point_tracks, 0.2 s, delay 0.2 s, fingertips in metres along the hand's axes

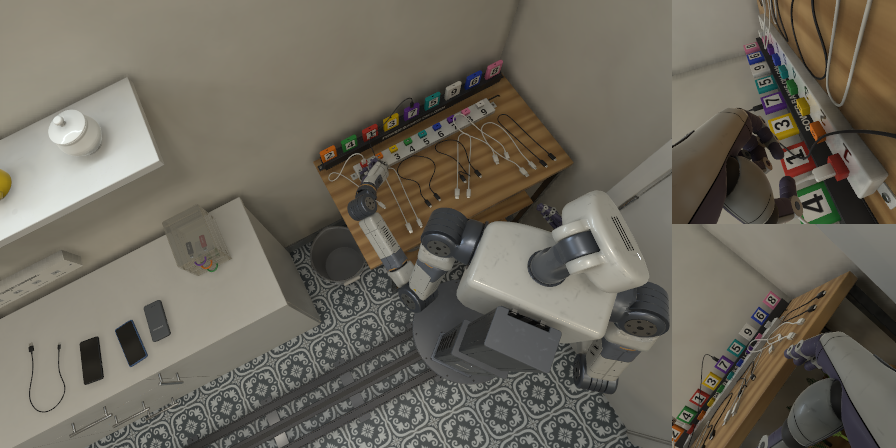R 666 -6 1413, -91 -34 22, 39 -89 23, 96, tips 15 -12 123, 21 106 124, 4 106 125, -13 107 122, -28 104 102. L 114 -206 1480, -33 -60 73, -89 46 -3, 10, tips 17 -29 107, 17 -65 108, 7 -43 74, -9 -40 66, -22 -39 59. Base. Camera 2256, -13 -31 -94
0: (573.6, 233.8, 1.386)
1: (531.0, 236.9, 1.400)
2: (541.0, 205.7, 1.426)
3 thumb: (0.015, -0.012, 0.123)
4 index: (0.021, 0.106, 0.124)
5 middle: (0.004, 0.106, 0.125)
6 ring: (-0.013, 0.107, 0.122)
7 little: (-0.028, 0.104, 0.102)
10: (382.1, 181.9, 1.392)
11: (363.9, 165.6, 1.479)
12: (371.5, 161.7, 1.480)
13 thumb: (0.017, -0.029, 0.107)
14 index: (0.017, -0.065, 0.108)
15 middle: (0.007, -0.043, 0.074)
16 ring: (-0.009, -0.040, 0.066)
17 little: (-0.022, -0.039, 0.059)
base: (0.000, 0.000, 0.000)

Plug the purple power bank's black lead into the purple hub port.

10: (383.4, 182.8, 1.367)
11: (366.2, 168.4, 1.461)
12: (374.1, 164.9, 1.463)
17 little: (-0.021, -0.039, 0.058)
